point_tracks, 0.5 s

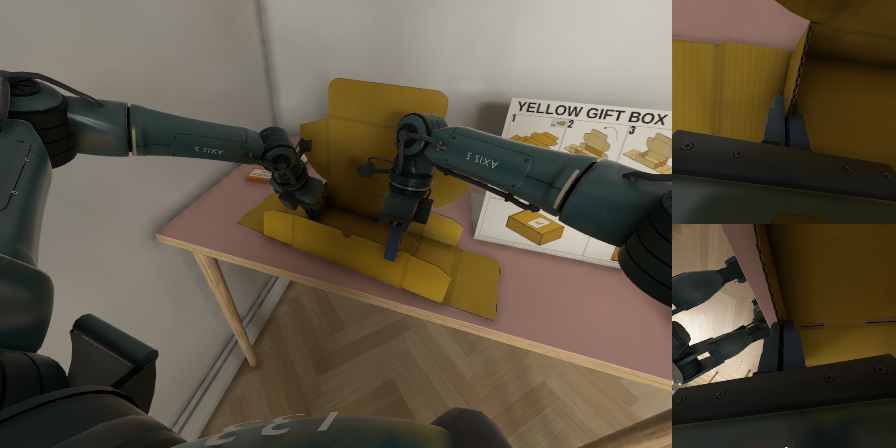R 102 52 505, -12 89 44, 44 -35 83, 3. L -58 -32 656, 22 46 86, 84 35 -41, 2. Base. Head 24 41. Camera 436, 0 -76 -65
0: (406.0, 190.0, 0.452)
1: (388.8, 254.2, 0.495)
2: (392.1, 248.8, 0.514)
10: (293.0, 179.6, 0.553)
11: (314.4, 211.2, 0.651)
12: (306.9, 208.2, 0.660)
base: (0.000, 0.000, 0.000)
head: (0.411, 0.714)

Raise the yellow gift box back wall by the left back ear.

0: (407.4, 189.9, 0.461)
1: (389.1, 255.4, 0.496)
2: (395.1, 245.9, 0.531)
10: (293.2, 187.0, 0.566)
11: (312.7, 218.5, 0.664)
12: (306.1, 215.7, 0.672)
